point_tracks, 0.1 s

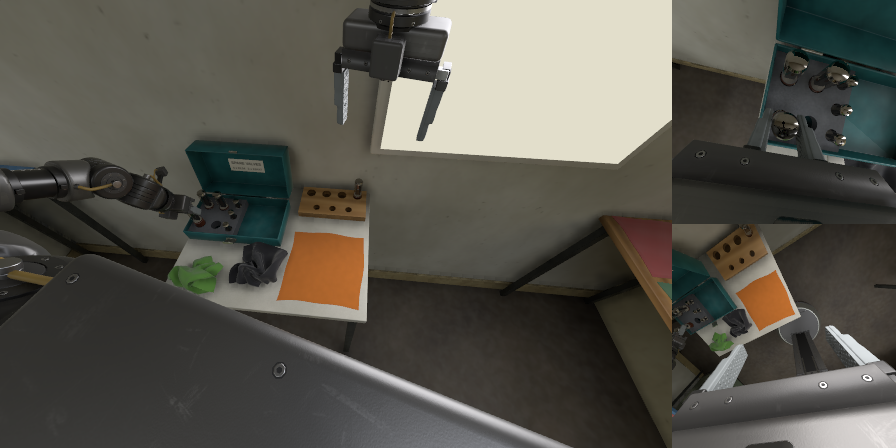R 66 -150 360, 0 57 82, 94 28 -20, 110. L -478 -43 808, 4 18 98, 100 8 -6, 31. Base. Head 20 55. Camera 742, 0 -57 -82
0: (397.0, 18.0, 0.262)
1: (338.4, 112.4, 0.372)
2: (424.8, 129.8, 0.347)
10: (163.8, 200.2, 0.690)
11: (197.9, 210.5, 0.807)
12: (182.9, 209.4, 0.810)
base: (0.000, 0.000, 0.000)
head: (0.348, 0.959)

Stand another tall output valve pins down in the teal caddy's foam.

0: (397.2, 18.0, 0.261)
1: (338.6, 112.4, 0.372)
2: (425.0, 129.9, 0.347)
10: (165.6, 202.4, 0.698)
11: (198.7, 212.2, 0.814)
12: (184.7, 211.1, 0.817)
head: (0.350, 0.958)
